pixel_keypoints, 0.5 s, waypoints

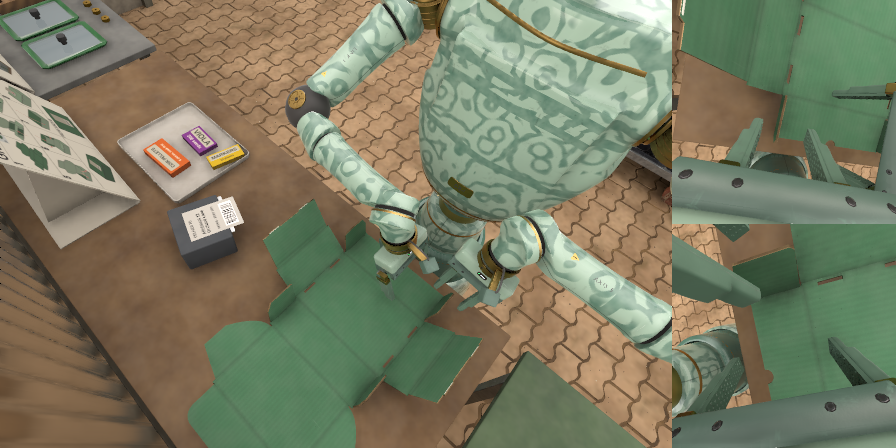R 152 111 800, 24 64 73, -68 65 -34, 104. L 231 138 736, -35 56 75, -71 -68 18, 51. Base. Camera 773, 7 -51 -85

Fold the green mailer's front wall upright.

R560531516 L650566529602593523622622528
